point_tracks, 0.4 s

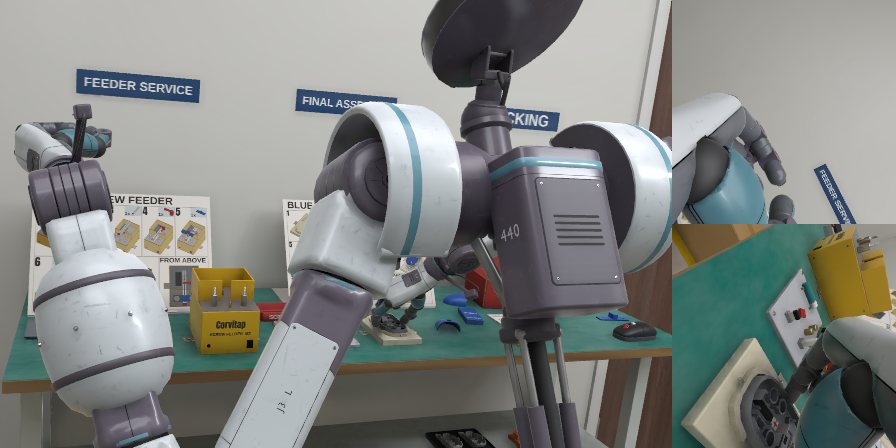R 131 230 1655, -22 68 70, -94 4 -33, 34, tips 20 20 153, 22 93 154, 9 56 79. L -382 -140 1048, 22 -33 92, 97 14 -18, 3, tips 24 -41 133, 27 -75 136, 9 -54 93. Base. Camera 563, 9 -98 -19
0: (403.8, 288.1, 1.571)
1: (399.9, 317.9, 1.664)
2: (379.2, 319.9, 1.646)
3: (0.020, 0.020, 0.153)
4: (0.022, 0.093, 0.154)
5: (0.009, 0.056, 0.079)
10: (35.1, 149.1, 0.938)
11: (90.9, 131.9, 1.046)
12: (77.1, 130.2, 1.050)
13: (0.024, -0.041, 0.133)
14: (0.027, -0.075, 0.136)
15: (0.009, -0.054, 0.093)
base: (0.000, 0.000, 0.000)

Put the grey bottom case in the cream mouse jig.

0: (403.8, 288.1, 1.571)
1: (400.0, 317.9, 1.664)
2: (379.0, 320.0, 1.646)
3: (0.020, 0.018, 0.153)
4: (0.022, 0.094, 0.155)
5: (0.009, 0.055, 0.080)
10: (35.1, 149.0, 0.938)
11: (91.0, 131.9, 1.046)
12: (77.0, 130.2, 1.050)
14: (0.027, -0.075, 0.135)
